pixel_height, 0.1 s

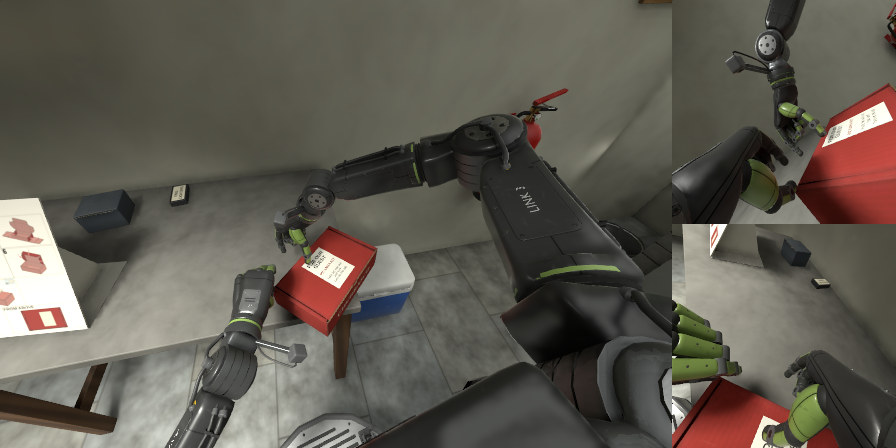R -108 531 407, 8 96 -27, -80 22 56, 50, tips 15 2 124, 14 91 125, 6 43 75, -10 40 66, -21 39 59. L -150 523 323, -2 73 68, -5 68 -73, 12, tips 14 -28 123, 15 -67 126, 6 -43 74, -10 -40 66, -21 -39 59. Base. Camera 624, 0 72 70, 100 0 0

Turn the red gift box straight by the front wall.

R286254094500500500501t500500500i500500500m500500500r500500500l499500500 L271282091499500500522t499523502i500500500m500500500r500500500l501501499 B500500500
